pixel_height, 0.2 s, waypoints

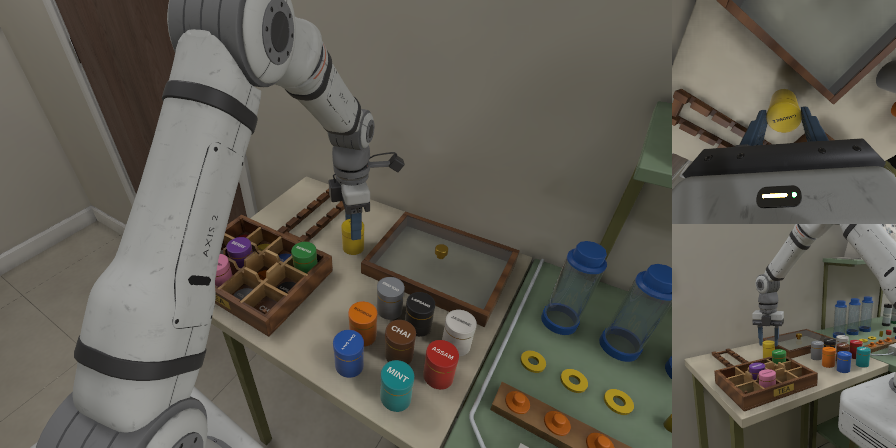R 11 563 690, 0 100 -1, 18 -1 -98, 48. Base. Camera 627, -3 63 78, 100 5 0

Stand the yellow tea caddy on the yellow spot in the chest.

R352225064500500500495 B500500500
